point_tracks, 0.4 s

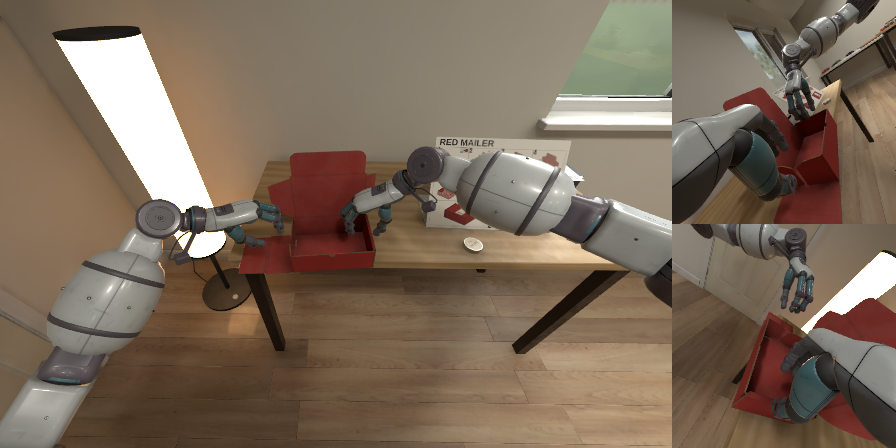R 86 16 745, -4 67 74, -99 -12 6, 53, tips 21 27 153, 30 99 155, 6 102 155. L -184 29 708, 42 44 79, -76 65 3, 43, tips 21 -27 153, 29 -90 154, 6 -90 154. Base. Head 0 43. Camera 1411, 0 -73 -68
0: (371.0, 197.6, 0.656)
1: (377.8, 230.0, 0.743)
2: (352.4, 226.9, 0.747)
3: (0.021, 0.027, 0.153)
4: (0.030, 0.099, 0.155)
5: (0.006, 0.102, 0.155)
10: (236.0, 212.8, 0.613)
11: (259.0, 241.1, 0.709)
12: (276.2, 226.2, 0.707)
13: (0.021, -0.027, 0.153)
14: (0.029, -0.090, 0.154)
15: (0.006, -0.090, 0.154)
base: (0.000, 0.000, 0.000)
head: (0.000, 0.751)

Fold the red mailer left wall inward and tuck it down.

0: (355.9, 193.5, 0.677)
1: (365.2, 228.7, 0.753)
2: (342.3, 223.5, 0.769)
3: (0.021, 0.027, 0.154)
4: (0.030, 0.095, 0.155)
5: (0.006, 0.097, 0.154)
10: (198.8, 236.5, 0.628)
11: (233.0, 258.3, 0.723)
12: (247.0, 242.4, 0.713)
13: (0.021, -0.026, 0.153)
14: (0.029, -0.089, 0.154)
